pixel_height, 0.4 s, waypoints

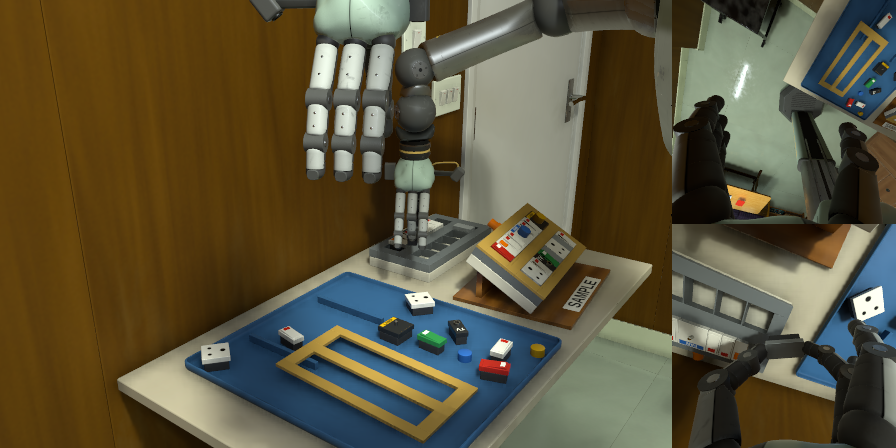R 145 486 1260, 1 100 0, -19 0 -98, 39, tips 0 -28 145, 23 78 145, 0 28 146, -23 84 143. L 23 141 584, 0 100 0, 28 0 96, 126, tips 0 76 145, 23 -74 147, 0 -74 147, -23 -74 147. Base. Camera 598, -1 35 94, 100 2 0

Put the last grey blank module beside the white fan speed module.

R423221111500563499485t500519494i500500500m500471490r500504497 L364139457500500500500 B500500500
